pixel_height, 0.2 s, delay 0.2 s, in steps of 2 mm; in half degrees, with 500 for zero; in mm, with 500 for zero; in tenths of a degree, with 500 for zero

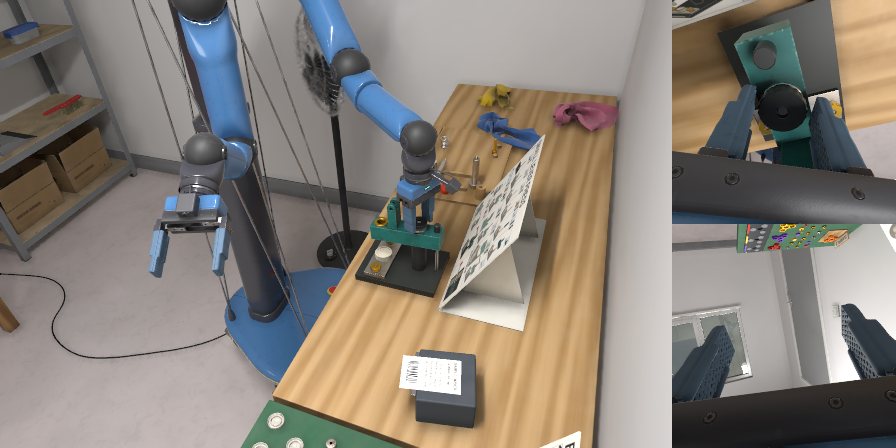R -297 550 620, -6 42 -90, 100 0 -7, 94. L 122 771 974, 0 100 0, -77 0 -63, 48. Base. Camera 1717, -6 61 79, 100 10 0

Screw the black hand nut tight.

R186266584 L418216480500486500496 B500500500
